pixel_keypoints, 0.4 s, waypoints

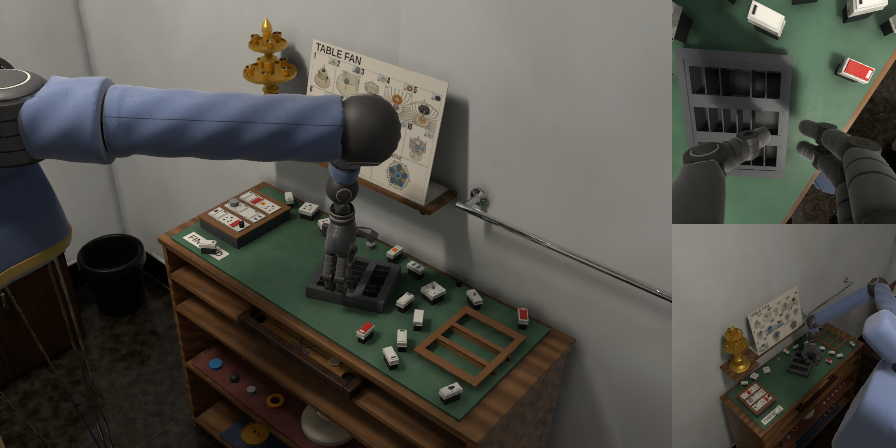R 16 136 1844, 1 83 56, -34 53 -78, 35, tips 0 -30 177, 15 28 178, -15 28 178. Base. Camera 1238, -1 -83 -56

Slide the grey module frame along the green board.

R508538513513585514505607511t500500500i500501500m500501500 B500500500
